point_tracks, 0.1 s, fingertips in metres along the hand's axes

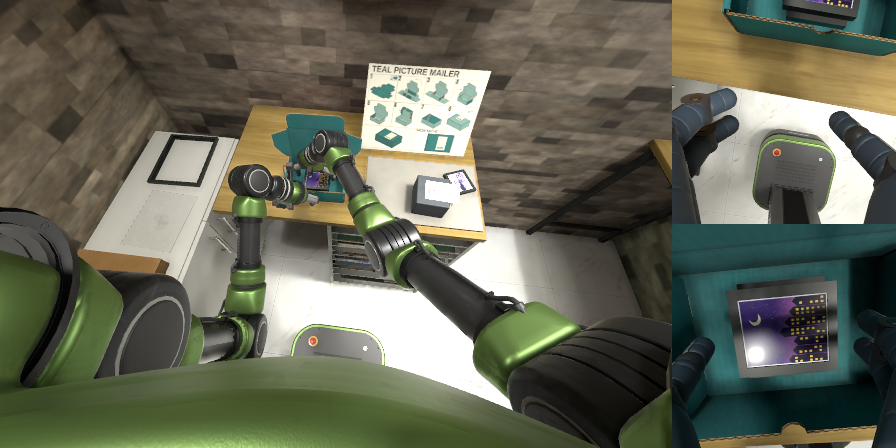R -73 -180 936, 5 20 98, 100 7 -7, 111, tips 0 -65 145, 12 63 147, -12 63 147. L -118 -66 797, 1 12 99, 100 3 -1, 71, tips 0 45 145, 12 -44 146, -12 -43 146. Base. Camera 815, 0 -46 -89
0: (310.1, 158.8, 0.819)
1: (297.1, 172.4, 0.941)
2: (332.9, 174.4, 0.932)
3 thumb: (0.000, -0.065, 0.145)
4 index: (0.012, 0.063, 0.147)
5 middle: (-0.012, 0.063, 0.147)
10: (289.6, 192.3, 0.678)
11: (311.5, 202.2, 0.796)
12: (282.0, 201.3, 0.797)
13 thumb: (0.000, 0.045, 0.145)
14 index: (0.012, -0.044, 0.146)
15 middle: (-0.012, -0.043, 0.146)
base: (0.000, 0.000, 0.000)

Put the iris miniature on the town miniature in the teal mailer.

0: (310.9, 150.5, 0.775)
1: (296.8, 165.5, 0.897)
2: (335.6, 168.0, 0.887)
3 thumb: (0.000, -0.067, 0.145)
4 index: (0.012, 0.066, 0.147)
5 middle: (-0.012, 0.066, 0.147)
10: (289.7, 192.4, 0.677)
11: (311.5, 202.2, 0.796)
12: (282.0, 201.4, 0.797)
15 middle: (-0.012, -0.044, 0.146)
